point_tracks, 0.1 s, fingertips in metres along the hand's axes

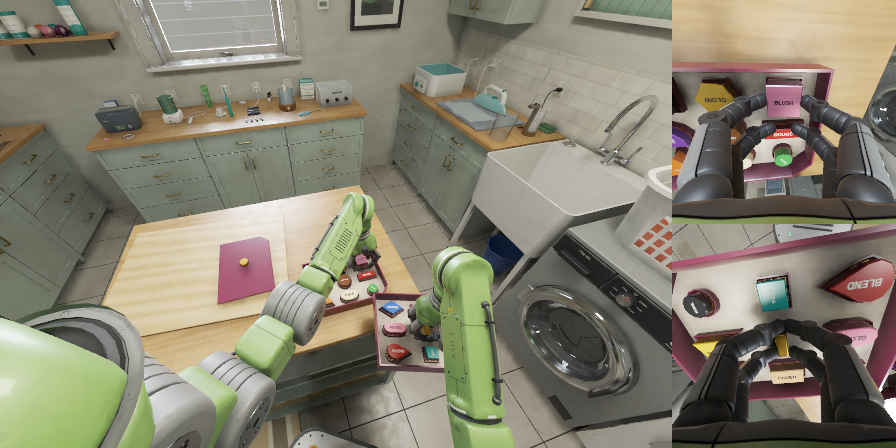R 221 262 614, 1 70 71, -99 -9 11, 0, tips 19 -6 143, 18 6 144, -18 12 146, -18 -13 146. L 90 131 844, 13 68 72, 95 -28 9, 34, tips 18 24 147, 18 -25 147, -18 -17 145, -18 17 145. Base. Head 15 45. Camera 742, -1 -70 -71
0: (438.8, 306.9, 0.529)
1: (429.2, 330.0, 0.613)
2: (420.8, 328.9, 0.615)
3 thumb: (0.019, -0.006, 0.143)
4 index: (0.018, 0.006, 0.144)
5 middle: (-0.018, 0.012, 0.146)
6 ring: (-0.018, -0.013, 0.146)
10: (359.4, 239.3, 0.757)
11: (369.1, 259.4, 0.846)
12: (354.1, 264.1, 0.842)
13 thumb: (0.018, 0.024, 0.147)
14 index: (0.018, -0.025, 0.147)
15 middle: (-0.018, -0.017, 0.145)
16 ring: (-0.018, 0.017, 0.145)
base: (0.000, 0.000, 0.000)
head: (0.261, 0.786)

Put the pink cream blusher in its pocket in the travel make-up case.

0: (439.0, 306.8, 0.528)
1: (429.3, 329.9, 0.612)
2: (420.9, 328.8, 0.615)
3 thumb: (0.018, 0.000, 0.141)
4 index: (0.018, -0.006, 0.137)
5 middle: (-0.018, -0.006, 0.137)
6 ring: (-0.018, 0.006, 0.137)
10: (359.2, 240.4, 0.761)
11: (366.9, 260.8, 0.849)
12: (355.9, 264.3, 0.846)
13 thumb: (0.018, 0.020, 0.146)
14 index: (0.018, -0.019, 0.146)
15 middle: (-0.018, -0.020, 0.145)
16 ring: (-0.018, 0.020, 0.146)
